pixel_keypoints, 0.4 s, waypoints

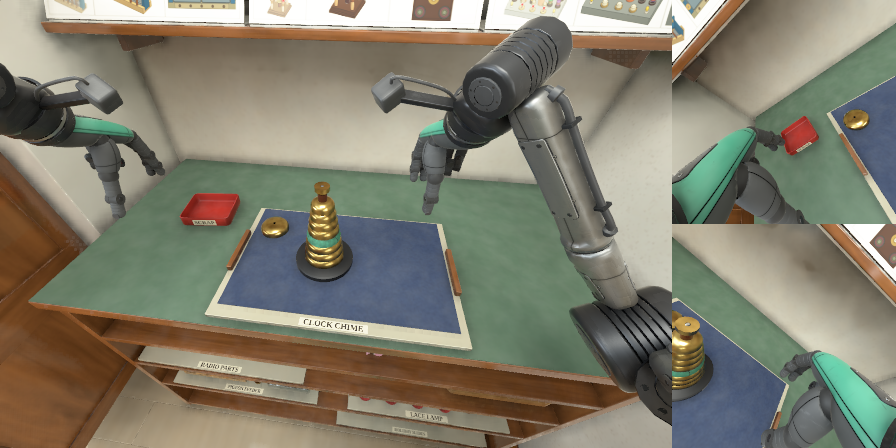R 143 -58 431, 0 74 68, 8 -67 73, 73, tips 15 3 125, 24 89 126, 6 93 125, -10 40 66, -22 39 60. L -325 -60 433, -2 74 67, 5 67 -74, 96, tips 15 12 123, 24 -105 124, 6 -106 125, -10 -40 66, -21 -39 60. Base. Camera 484, 1 -74 -68

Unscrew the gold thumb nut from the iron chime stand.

R539298488527432523535403464t500518500i500487500m500481500r500500501l500500500 L258332499283477500318416500t500500500i500500500m500500500r500500501l501501500 B500500500
